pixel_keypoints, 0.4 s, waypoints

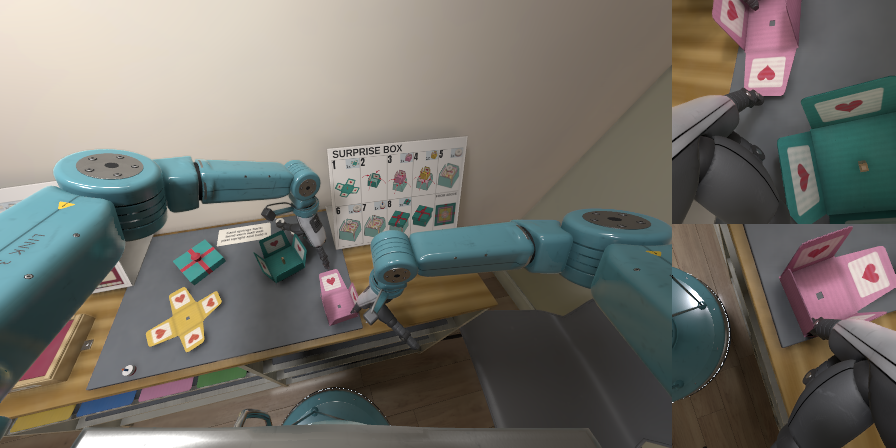R 111 234 492, 43 87 24, -52 2 86, 96, tips 17 -31 114, 28 142 99, 5 41 64. L -101 55 637, -49 36 80, -74 -66 -16, 96, tips 17 31 114, 29 -143 97, 6 -40 64. Base. Head 0 50. Camera 593, 0 -64 -77

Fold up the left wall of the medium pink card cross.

R526592510569673510534645499t500499500i497502498m500500500 L483515523451517521479552519t500500500i499499499m500500501
